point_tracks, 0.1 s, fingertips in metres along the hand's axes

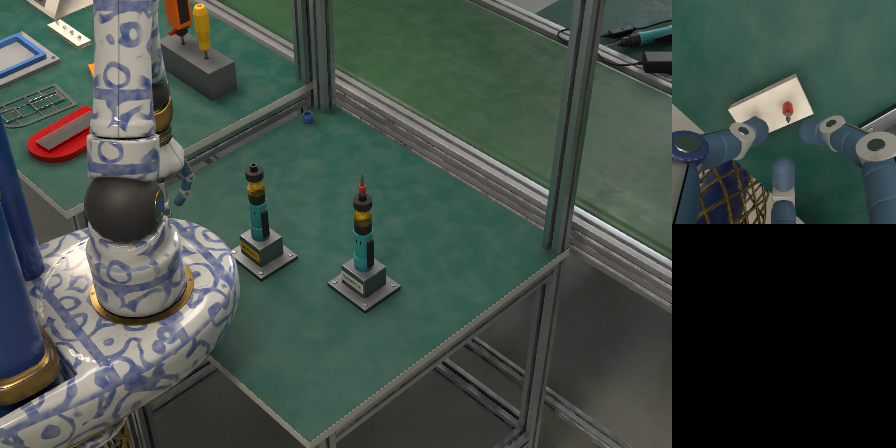R -309 -37 1948, 3 75 66, 91 25 -33, 27, tips 0 -22 147, 18 11 147, -19 10 146. Base. Camera 2097, -3 -75 -66
0: (157.2, 150.6, 1.868)
1: (155.5, 199.5, 1.955)
2: (177.4, 205.8, 1.940)
3 thumb: (0.000, -0.022, 0.147)
4 index: (0.018, 0.011, 0.147)
5 middle: (-0.019, 0.010, 0.146)
base: (0.000, 0.000, 0.000)

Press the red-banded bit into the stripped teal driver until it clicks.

0: (157.2, 150.8, 1.867)
1: (155.4, 199.5, 1.954)
2: (177.3, 205.9, 1.939)
4 index: (0.018, 0.011, 0.146)
5 middle: (-0.019, 0.010, 0.147)
